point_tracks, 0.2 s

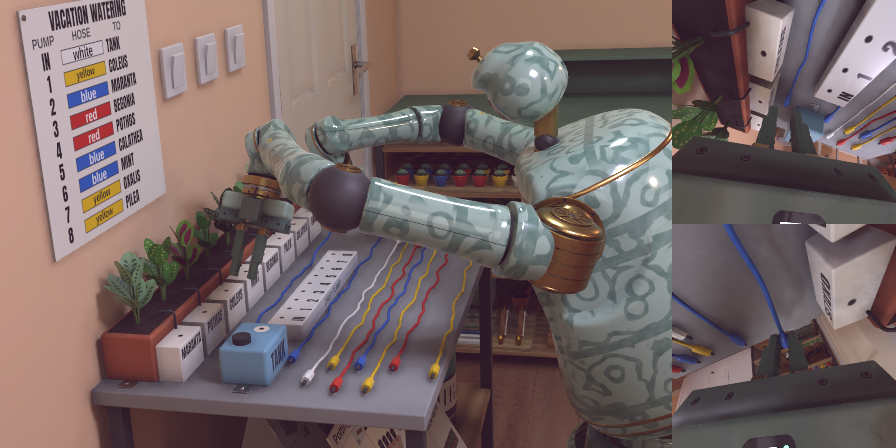R 22 -30 2082, 19 67 72, -90 -18 40, 12. L -149 75 1572, -21 97 -11, 96 19 -20, 19. Base. Camera 632, -6 -96 -29
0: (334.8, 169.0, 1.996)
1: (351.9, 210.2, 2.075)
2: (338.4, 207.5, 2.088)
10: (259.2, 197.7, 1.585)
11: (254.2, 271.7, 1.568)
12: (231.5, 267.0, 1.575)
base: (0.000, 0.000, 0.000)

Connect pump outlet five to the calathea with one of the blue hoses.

0: (337.3, 164.7, 2.004)
1: (352.7, 205.2, 2.086)
2: (344.3, 203.4, 2.095)
10: (259.1, 197.7, 1.585)
11: (254.2, 271.8, 1.568)
12: (231.5, 267.1, 1.575)
